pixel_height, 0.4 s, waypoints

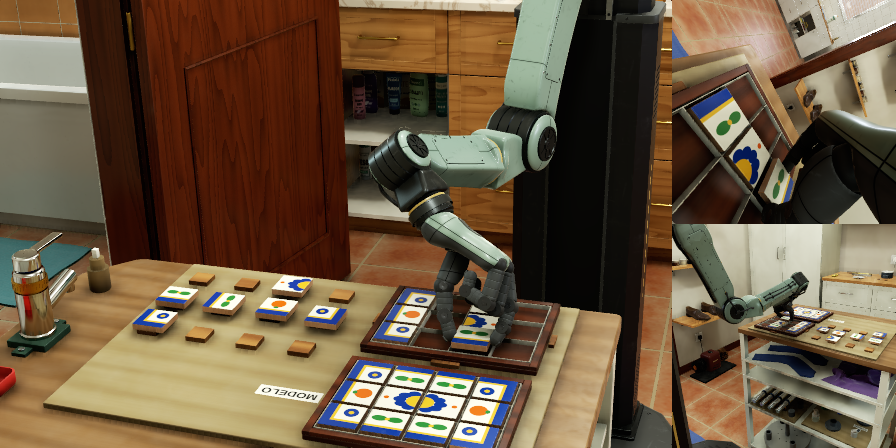R 157 749 1368, -13 88 -45, 95 -2 -32, 29, tips 20 23 149, 19 87 150, 8 54 76, -13 52 68. Camera 790, -2 39 92, 100 5 0

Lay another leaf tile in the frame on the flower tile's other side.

R473333037500500500501t500499500i500501500m500500500r500500500
